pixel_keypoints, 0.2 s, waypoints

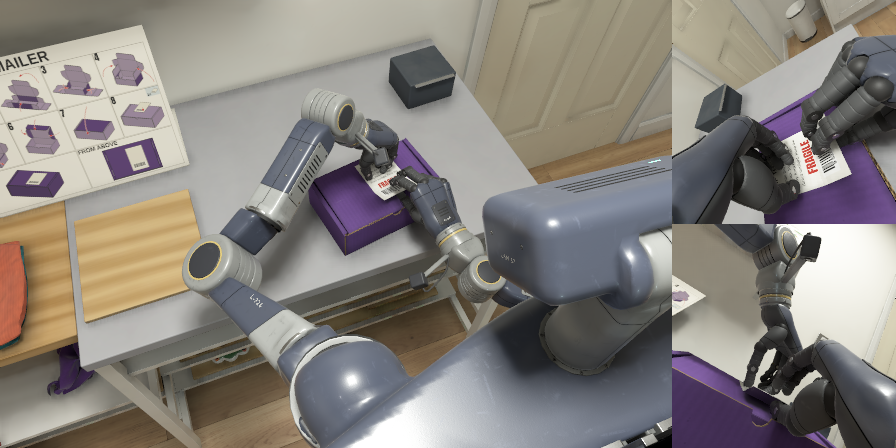R 123 -70 1029, -44 -37 82, -21 -85 -49, 12, tips 14 33 124, 24 60 125, 6 61 125, -10 40 62, -22 39 55. L 79 -107 1061, -2 58 81, -77 51 -39, 19, tips 15 -29 125, 21 -62 125, 4 -64 126, -12 -65 122, -27 -67 109. Base. Camera 1715, -2 -56 -83

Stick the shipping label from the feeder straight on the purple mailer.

R599478499563459501561433498t502496500i500501500m500501500r500500502l500500501 L544357508529430505546415508t500500500i500489502m500499501r500499500l500500500 B500500500
